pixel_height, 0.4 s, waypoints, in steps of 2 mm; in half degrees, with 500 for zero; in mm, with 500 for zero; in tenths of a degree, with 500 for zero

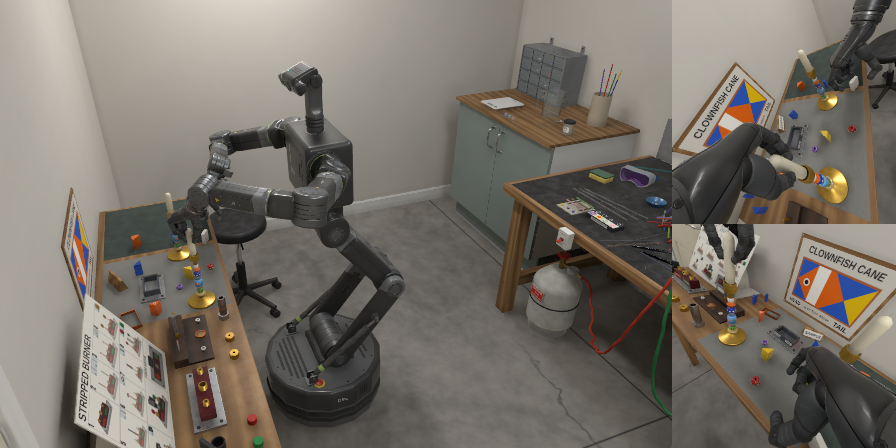R -465 960 1615, 22 94 -26, -76 0 -65, 37, tips 15 11 113, 15 83 114, 6 43 74, -10 40 66, -22 39 60. L -456 848 1352, 0 100 0, 87 0 -49, 13, tips 15 -34 124, 24 -62 125, 6 -62 125, -10 -43 56, -22 -42 51. Base. Camera 1943, -1 51 86, 100 1 0

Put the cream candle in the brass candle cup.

R209225491500500500501t499500500i499501500m500500499l500500500 L190239544500500500487t501484495i499507498m500508496r500500500l500500500 B501500500
